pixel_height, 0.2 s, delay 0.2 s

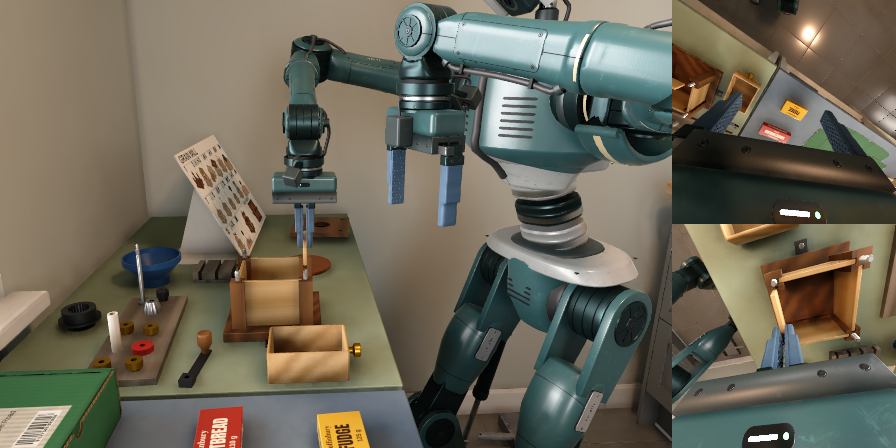R -57 288 895, -1 100 1, -100 -1 -7, 5. L 107 162 650, 0 100 0, 40 0 -92, 110. Base. Camera 444, 0 28 96, 100 0 0

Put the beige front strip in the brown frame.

R304251132501500500495 L419204281 B500500500
